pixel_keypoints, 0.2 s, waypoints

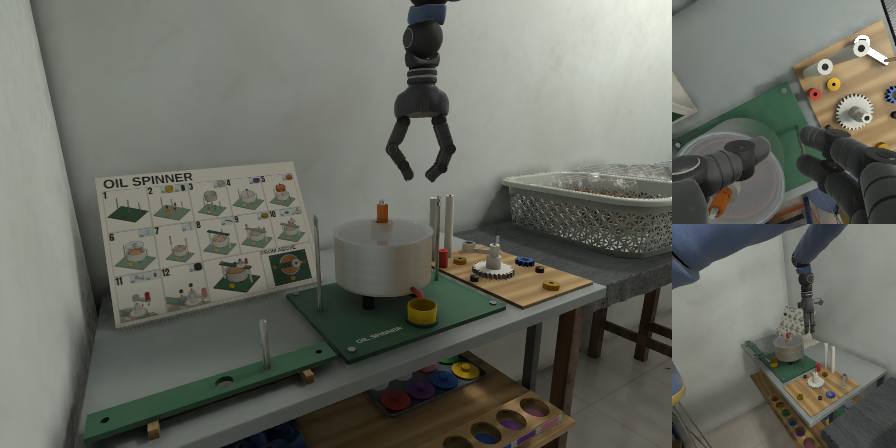R 182 -114 836, 3 97 25, 100 -2 -7, 26, tips 0 -25 176, 15 24 177, -15 23 178. Base. Camera 353, -4 -97 -25

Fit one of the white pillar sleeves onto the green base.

R596336546586419546603418544t500505499i500496499m500495499
